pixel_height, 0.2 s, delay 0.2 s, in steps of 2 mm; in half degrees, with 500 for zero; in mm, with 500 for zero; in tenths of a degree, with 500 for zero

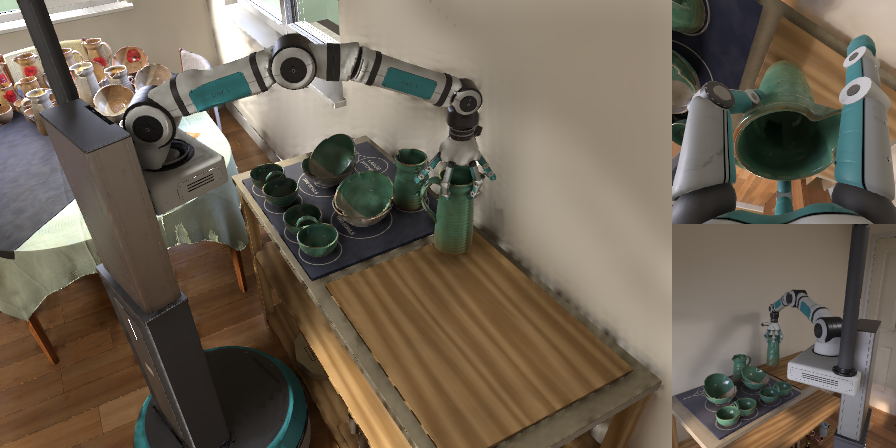R 268 824 1208, 0 100 0, -2 0 -100, 79, tips 0 -47 145, 99 -32 141, 28 40 146, -27 38 146, -100 -32 140. Base. Camera 1900, -4 61 79, 100 6 0

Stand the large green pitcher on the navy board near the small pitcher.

R454182541499500500485t500530489i500500500m483474490r516476490l500500500 B520576501
